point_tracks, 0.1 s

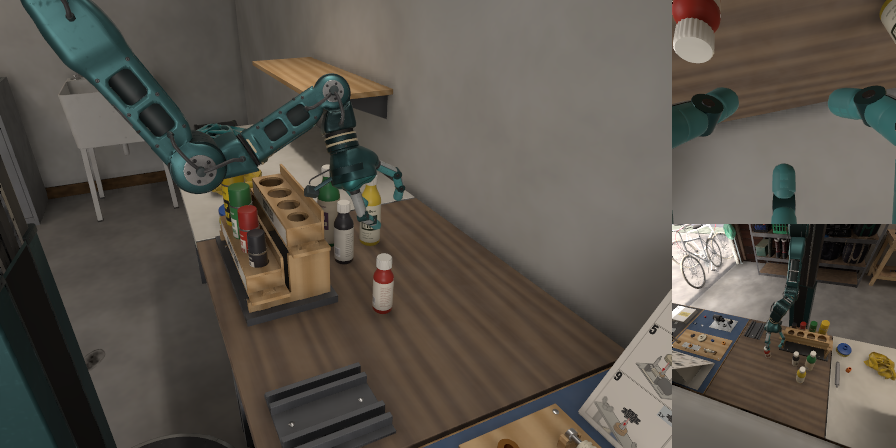R 86 -36 922, 47 61 64, 18 -77 61, 70, tips 0 -44 152, 37 21 152, -37 22 152. Base. Camera 619, -1 -88 -47
0: (350.5, 164.4, 0.845)
1: (374.2, 222.3, 0.894)
2: (379.8, 189.2, 0.949)
3: (0.000, -0.044, 0.152)
4: (0.037, 0.021, 0.152)
5: (-0.037, 0.022, 0.152)
base: (0.000, 0.000, 0.000)

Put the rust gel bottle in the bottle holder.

0: (365.0, 167.2, 0.836)
1: (383.5, 231.6, 0.865)
2: (378.4, 206.3, 0.939)
